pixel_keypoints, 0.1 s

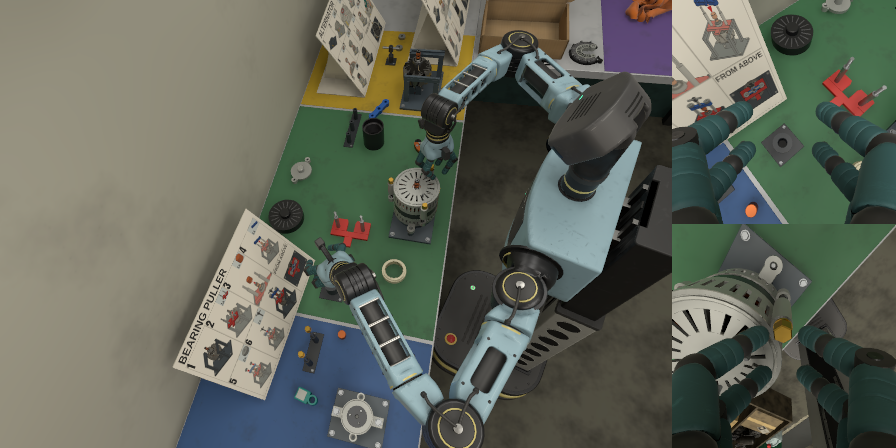R 284 -158 1207, 15 53 84, 91 -41 9, 21, tips 19 -19 131, 19 19 131, -19 18 131, -19 -18 131. L -28 94 1051, -30 -11 95, 81 -56 19, 47, tips 19 32 131, 19 -32 131, -19 -32 131, -19 32 131. Base. Camera 1198, -12 -46 -88

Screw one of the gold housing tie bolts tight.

R601371500596421497604406505t500500500i500500500m500500499r500500499 L503571500t500500500i500500500m500500500r500500500 B500500500
